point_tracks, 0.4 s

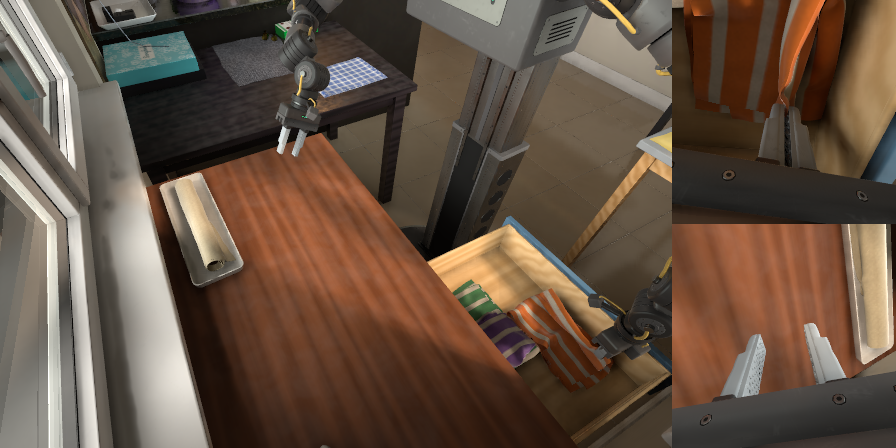R -135 -209 1059, -35 85 39, -77 -2 -64, 39. L 635 306 892, 5 64 77, 93 -32 20, 2. Camera 1606, -1 -65 -76
0: (300.8, 108.0, 1.012)
1: (296.2, 150.6, 1.078)
2: (278.4, 147.6, 1.040)
10: (629.1, 330.4, 0.800)
11: (605.1, 349.7, 0.894)
12: (597.8, 353.4, 0.889)

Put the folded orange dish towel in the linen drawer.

10: (636.6, 328.4, 0.798)
11: (614.2, 345.7, 0.894)
12: (607.7, 349.6, 0.891)
